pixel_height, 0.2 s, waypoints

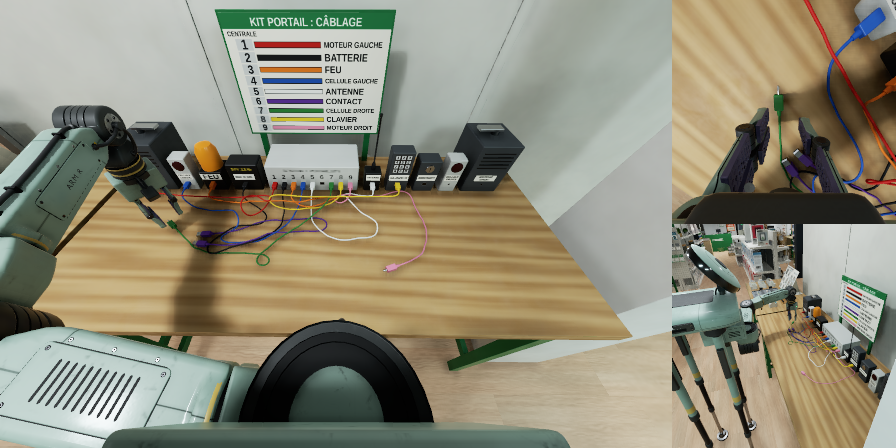R -451 442 403, -6 100 5, 66 0 75, 38. Base. Head 0 50. Camera 504, 0 77 64, 100 0 0

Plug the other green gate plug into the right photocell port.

R164214058501497500500 B500500500
